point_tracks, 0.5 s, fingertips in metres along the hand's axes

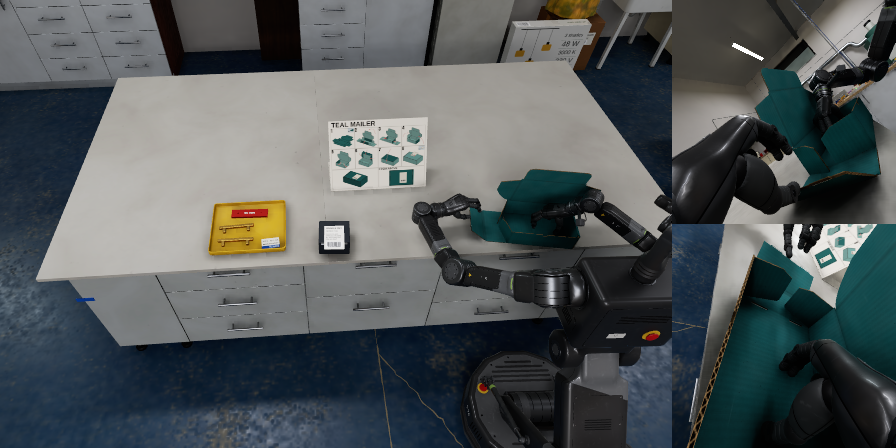R 846 16 1891, -1 64 76, -89 -35 28, 67, tips 14 4 124, 24 86 125, 6 85 125, -10 41 64, -21 39 59. L 547 -45 1860, 78 25 58, -59 61 53, 35, tips 14 -22 124, 23 -71 125, 6 -72 125, -10 -40 66, -21 -39 59. Base. Camera 1466, 0 -65 -76
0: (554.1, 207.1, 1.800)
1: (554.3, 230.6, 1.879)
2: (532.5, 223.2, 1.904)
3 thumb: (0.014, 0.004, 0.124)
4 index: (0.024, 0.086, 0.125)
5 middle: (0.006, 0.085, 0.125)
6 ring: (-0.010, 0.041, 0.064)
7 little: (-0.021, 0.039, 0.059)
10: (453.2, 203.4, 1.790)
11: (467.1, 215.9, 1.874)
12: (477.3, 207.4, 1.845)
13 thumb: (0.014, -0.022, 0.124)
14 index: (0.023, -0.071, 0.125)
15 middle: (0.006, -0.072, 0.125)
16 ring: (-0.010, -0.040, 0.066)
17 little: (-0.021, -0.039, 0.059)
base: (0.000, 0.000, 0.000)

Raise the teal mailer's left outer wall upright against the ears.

0: (553.3, 210.4, 1.812)
1: (553.5, 233.8, 1.891)
2: (532.3, 226.6, 1.916)
3 thumb: (0.015, 0.008, 0.124)
4 index: (0.023, 0.087, 0.125)
5 middle: (0.006, 0.086, 0.125)
7 little: (-0.021, 0.039, 0.058)
10: (449.4, 206.3, 1.815)
11: (461.2, 219.8, 1.901)
12: (470.6, 212.9, 1.879)
13 thumb: (0.015, -0.021, 0.124)
14 index: (0.023, -0.063, 0.126)
15 middle: (0.006, -0.063, 0.125)
base: (0.000, 0.000, -0.001)
